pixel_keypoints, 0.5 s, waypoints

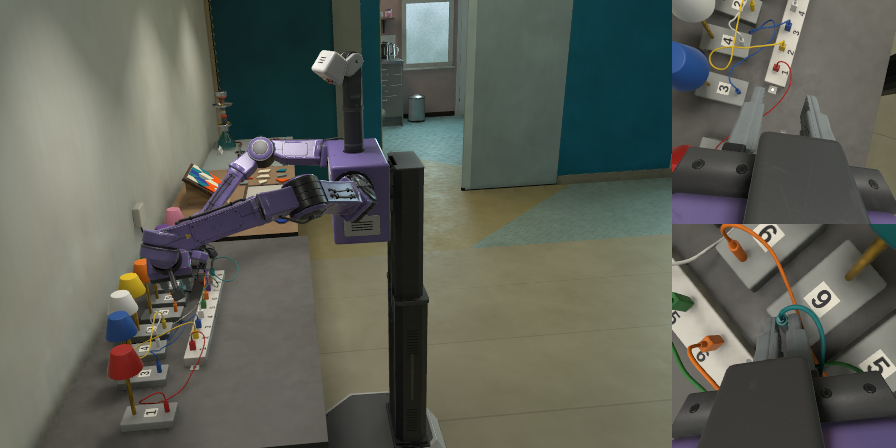R -504 208 1969, -21 96 -18, -90 -12 42, 11. L -390 148 1450, -6 49 87, 97 -16 16, 40. Base. Camera 1757, -4 -93 -36

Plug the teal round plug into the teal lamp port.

R355537503349590504343589501 L332557500 B500500500
